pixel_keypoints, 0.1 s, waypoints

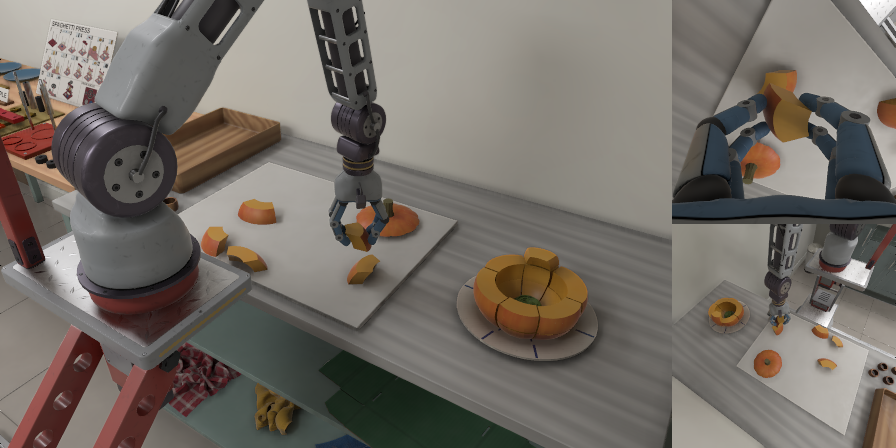R 45 21 1155, 2 84 54, -100 5 -4, 34, tips 19 -25 146, 18 24 146, -18 24 145, -18 -25 146. Base. Camera 751, -2 -84 -54

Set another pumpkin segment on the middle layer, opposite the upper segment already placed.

R553438459561520454542515468t500513496i500483495m500483495r500519493 B500500500
